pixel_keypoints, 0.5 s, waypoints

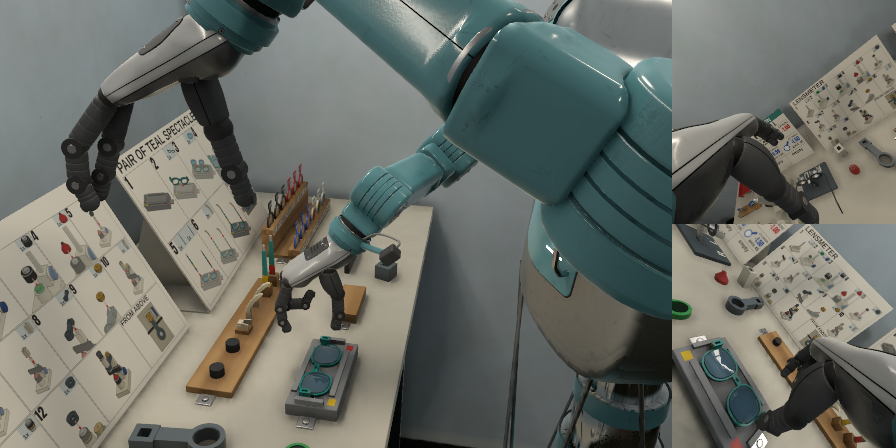R -42 149 977, -2 92 40, -99 3 -11, 41, tips 15 5 125, 15 78 126, 6 44 74. L -131 -26 510, -1 91 41, 100 2 -3, 96, tips 15 12 123, 21 -106 124, 4 -106 125. Base. Camera 1361, 1 -91 -41

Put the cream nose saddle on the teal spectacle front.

R450530521460632522440639514t500519500i500484500m500500500 B500500500
